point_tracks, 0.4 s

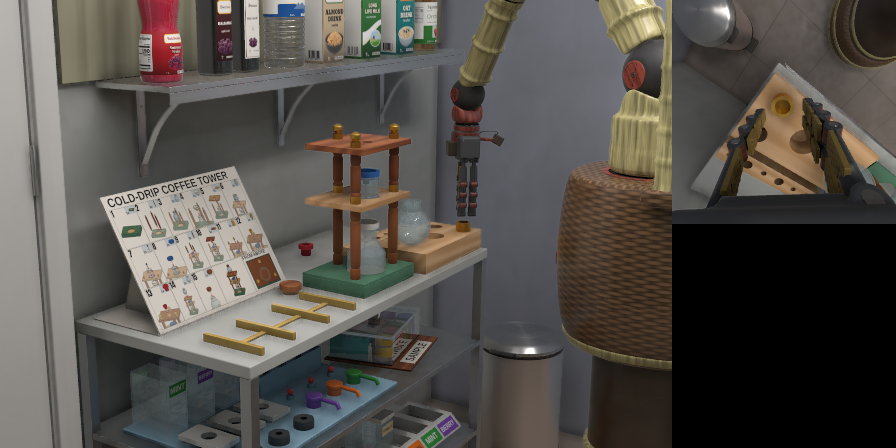R 319 -46 2479, -1 97 23, 11 23 -97, 53. Base. Camera 657, 0 -97 -24
0: (464.4, 156.9, 2.451)
1: (459.2, 201.4, 2.514)
2: (466.1, 207.6, 2.443)
base: (0.000, 0.000, 0.000)

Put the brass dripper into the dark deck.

0: (464.5, 158.0, 2.453)
1: (459.7, 202.3, 2.516)
2: (466.5, 208.6, 2.445)
